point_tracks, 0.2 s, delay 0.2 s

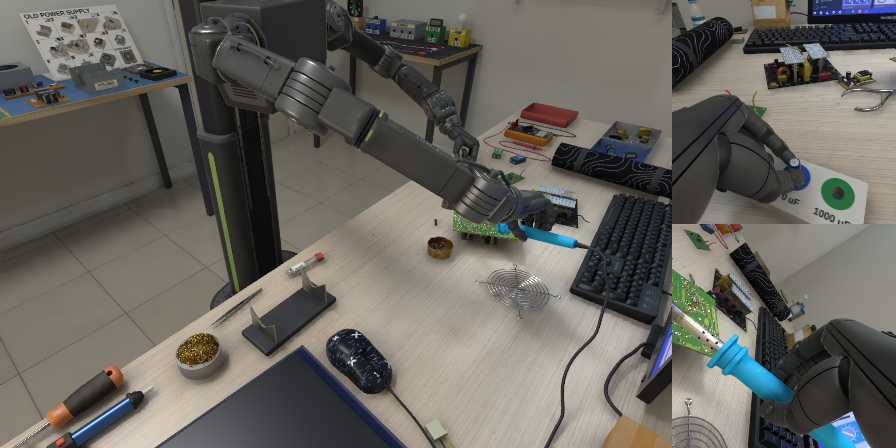R 357 11 748, 47 70 53, 68 -67 29, 16, tips 13 23 104, 18 51 106, 3 51 105, -11 51 102, -23 47 92. L 361 -162 1131, -14 99 -2, -96 -13 25, 0, tips 13 -30 104, 13 -48 105, 6 -37 57, -8 -34 51, -18 -34 46. Base. Camera 553, -1 -82 -57
0: (512.0, 179.9, 0.684)
1: (521.8, 235.5, 0.742)
2: (532.2, 222.6, 0.753)
3: (0.013, 0.023, 0.104)
4: (0.018, 0.051, 0.106)
5: (0.003, 0.051, 0.105)
6: (-0.011, 0.051, 0.102)
7: (-0.023, 0.047, 0.092)
10: (468.9, 123.5, 1.133)
11: (459.6, 165.2, 1.133)
12: (467.1, 165.9, 1.128)
13: (0.013, -0.030, 0.104)
14: (0.013, -0.048, 0.105)
15: (0.006, -0.037, 0.057)
16: (-0.008, -0.034, 0.051)
17: (-0.018, -0.034, 0.046)
base: (0.000, 0.000, 0.000)

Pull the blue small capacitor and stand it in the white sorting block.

0: (512.0, 179.8, 0.683)
1: (524.1, 232.6, 0.744)
2: (530.1, 225.1, 0.750)
3: (0.011, 0.037, 0.100)
4: (0.017, 0.043, 0.102)
5: (0.003, 0.048, 0.103)
6: (-0.010, 0.050, 0.102)
7: (-0.023, 0.048, 0.092)
10: (468.9, 124.1, 1.133)
11: (459.7, 165.8, 1.134)
12: (467.0, 166.4, 1.129)
13: (0.013, -0.034, 0.103)
14: (0.014, -0.044, 0.104)
17: (-0.018, -0.034, 0.045)
